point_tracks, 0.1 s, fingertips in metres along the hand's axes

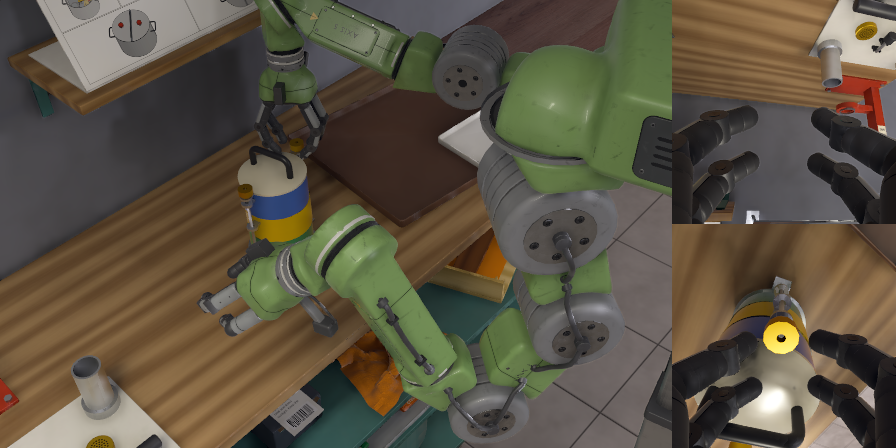R -73 -139 1356, 5 79 61, 97 12 -23, 34, tips 18 -25 147, 18 25 146, -18 25 147, -18 -24 146. L -131 90 991, -58 25 77, -54 59 -60, 35, tips 18 26 147, 18 -26 146, -18 -26 146, -18 26 146. Base. Camera 997, -6 -74 -67
0: (286.6, 79.7, 1.283)
1: (277.6, 141.0, 1.362)
2: (307.6, 143.9, 1.349)
3 thumb: (0.018, -0.025, 0.147)
4 index: (0.018, 0.025, 0.146)
5 middle: (-0.018, 0.025, 0.147)
6 ring: (-0.018, -0.024, 0.146)
10: (281.5, 275.6, 0.898)
11: (217.1, 308.8, 0.974)
12: (244.5, 280.6, 1.008)
13 thumb: (0.018, 0.026, 0.147)
14 index: (0.018, -0.026, 0.146)
15 middle: (-0.018, -0.026, 0.146)
16 ring: (-0.018, 0.026, 0.146)
base: (0.000, 0.000, 0.000)

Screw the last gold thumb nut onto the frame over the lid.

0: (288.8, 80.0, 1.283)
1: (281.8, 145.5, 1.352)
2: (312.7, 139.4, 1.360)
3 thumb: (0.018, -0.026, 0.147)
4 index: (0.018, 0.026, 0.146)
6 ring: (-0.018, -0.025, 0.146)
10: (281.7, 275.5, 0.898)
11: (217.1, 308.9, 0.974)
12: (244.7, 280.4, 1.008)
14 index: (0.018, -0.026, 0.147)
15 middle: (-0.018, -0.026, 0.147)
16 ring: (-0.018, 0.026, 0.147)
